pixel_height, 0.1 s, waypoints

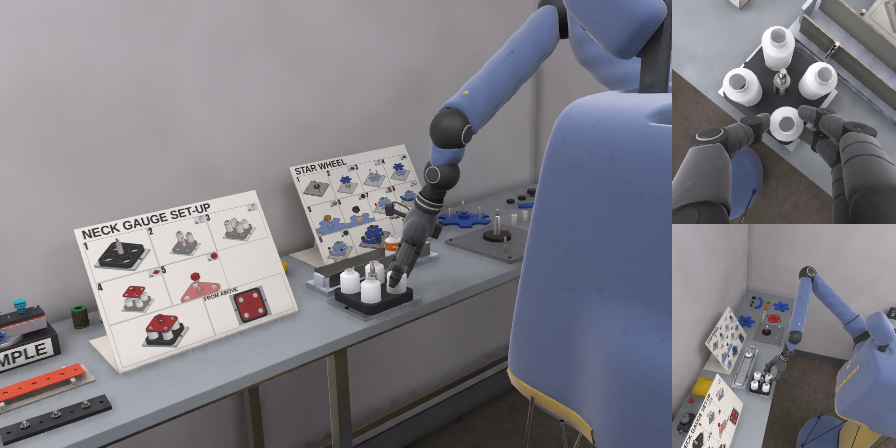R 110 558 1417, -37 91 16, 30 -5 95, 31, tips 0 -26 176, 15 26 178, -15 28 178. Base. Camera 629, -2 29 96, 100 6 0

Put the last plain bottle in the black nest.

R396274070499500497485t500513496i500489496m500489496 B500500500
